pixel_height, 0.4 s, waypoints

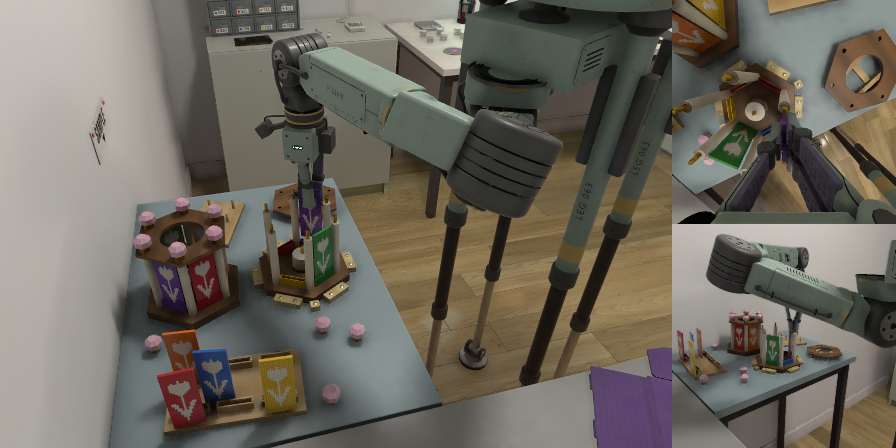R -51 485 751, 1 100 1, 27 -1 96, 3. Base. Camera 617, 0 59 81, 100 1 0

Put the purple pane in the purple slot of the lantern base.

R309200125500500500497 B500500500
